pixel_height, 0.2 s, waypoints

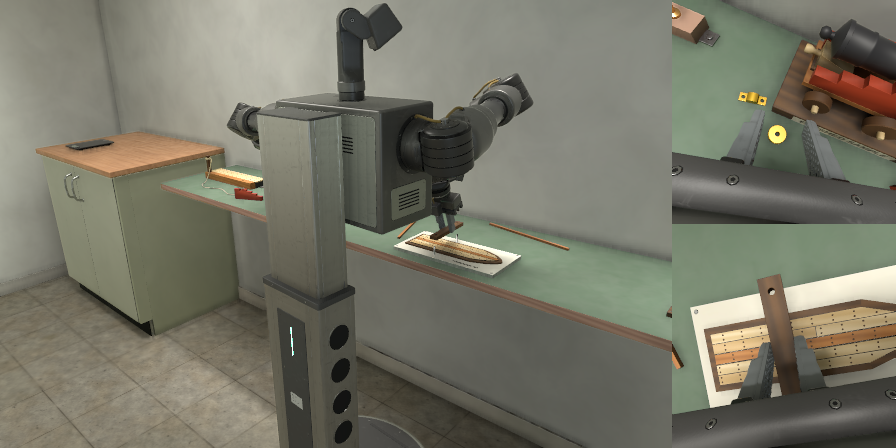R 310 572 1527, 26 92 28, 75 0 -67, 23. L -184 597 2196, 37 73 57, 84 0 -54, 42. Base. Camera 651, -1 34 94, 100 4 0

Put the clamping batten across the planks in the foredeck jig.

R445231063500504501494 L297181055500500500500 B500500500
